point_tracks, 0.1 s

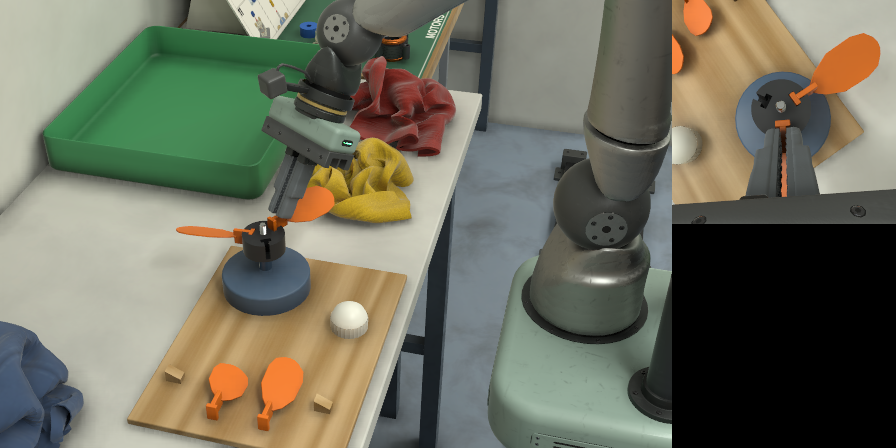R -64 -22 1214, -36 90 25, -69 -44 57, 4. Camera 816, -1 -81 -59
0: (317.1, 113.2, 1.184)
1: (288.4, 209.1, 1.207)
2: (275.3, 200.7, 1.221)

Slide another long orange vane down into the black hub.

0: (317.2, 118.4, 1.188)
1: (287.5, 213.1, 1.212)
2: (276.6, 206.1, 1.224)
